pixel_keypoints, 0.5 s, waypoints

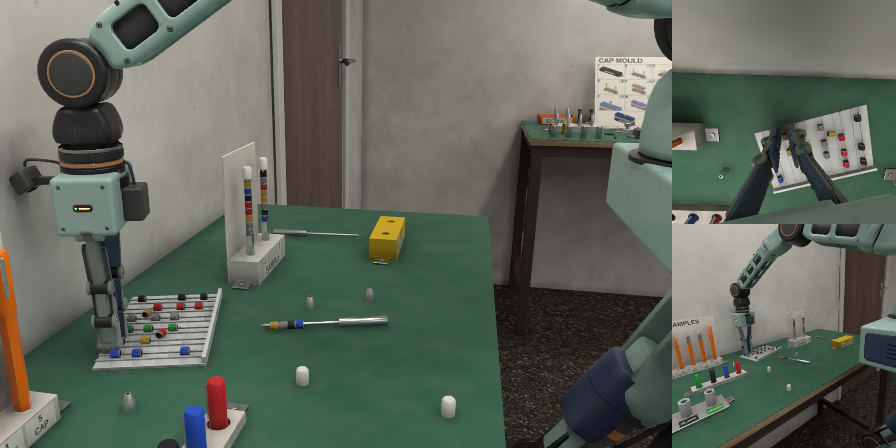R -254 116 698, 0 96 29, -8 -29 95, 14. Base. Camera 340, 0 -96 -29

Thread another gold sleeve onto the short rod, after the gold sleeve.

R265504501274660511279648491 B500500500
